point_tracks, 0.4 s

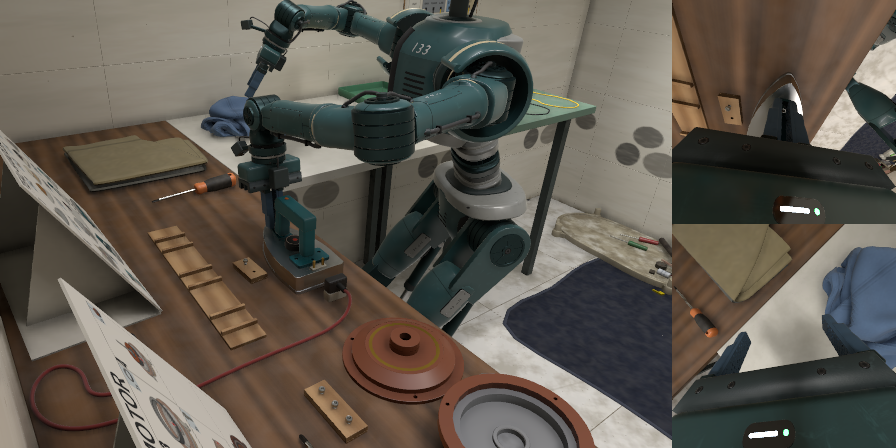R -224 -361 1434, -52 77 37, -8 -48 88, 100. L -120 -7 1057, 4 93 37, 82 -24 52, 8. Base. Camera 558, 4 -88 -48
0: (271.9, 46.2, 1.390)
1: (248.9, 92.6, 1.382)
2: (251.4, 80.9, 1.487)
10: (267.9, 159.7, 1.013)
11: (279.4, 218.0, 1.064)
12: (266.9, 221.4, 1.049)
base: (0.000, 0.000, 0.000)

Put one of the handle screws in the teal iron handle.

0: (271.9, 46.1, 1.390)
1: (248.9, 92.5, 1.382)
2: (251.5, 80.9, 1.487)
10: (267.9, 159.7, 1.013)
11: (282.7, 217.1, 1.068)
12: (263.4, 222.3, 1.046)
